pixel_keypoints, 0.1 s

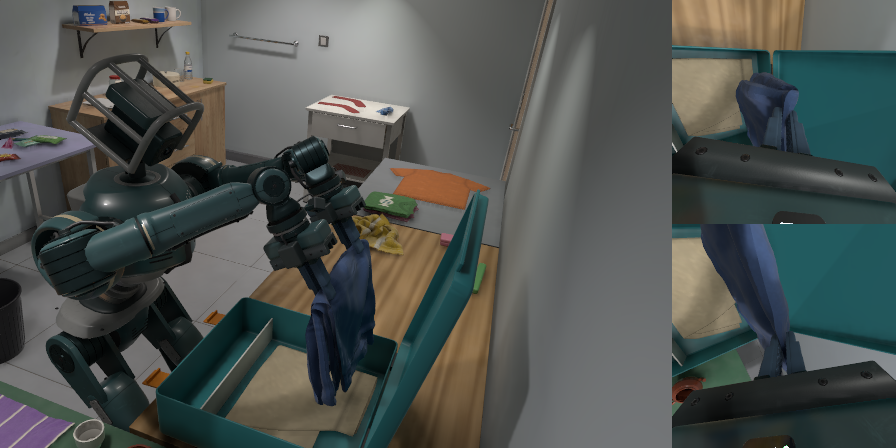R -19 119 842, 43 87 25, 85 -29 -45, 8. L 38 48 999, 43 87 24, 76 -20 -62, 8. Base. Camera 1646, 9 -89 -45

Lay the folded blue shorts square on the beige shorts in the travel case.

R469532506490623506502619509 L502473504529550508520552504 B500500500
